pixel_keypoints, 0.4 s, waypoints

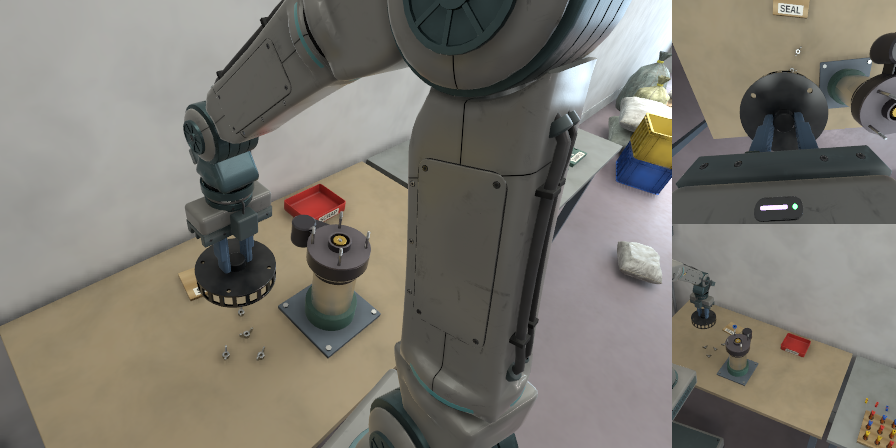R -158 54 616, -10 75 65, 72 -40 57, 28. Base. Camera 1529, 10 -75 -65

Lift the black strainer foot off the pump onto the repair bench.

R326582527335660537346650510 B500500500
